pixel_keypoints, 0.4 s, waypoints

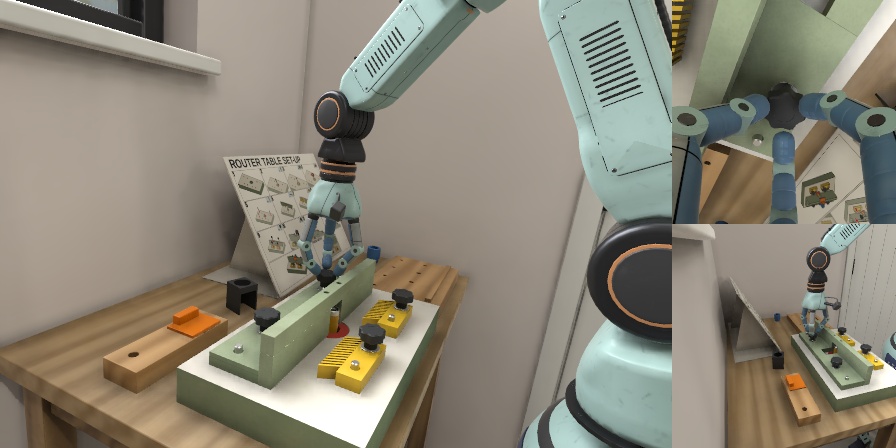R -15 72 695, -11 97 23, -88 -20 42, 26, tips 0 -21 146, 18 11 147, -19 10 147. Base. Camera 312, 10 -97 -23

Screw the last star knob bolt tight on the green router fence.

R498459500501560526479561474t500500500i500501500m500500500 B500500500
